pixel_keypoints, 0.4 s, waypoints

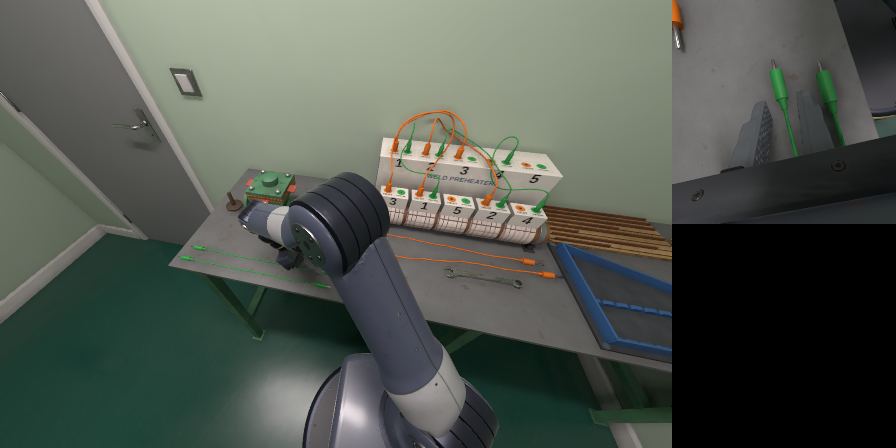R -51 122 648, 62 62 47, -22 72 -66, 25. Base. Head 12 48. Camera 1453, 0 -67 -74

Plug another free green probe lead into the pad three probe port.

R462534526492559523488578524 B500500500
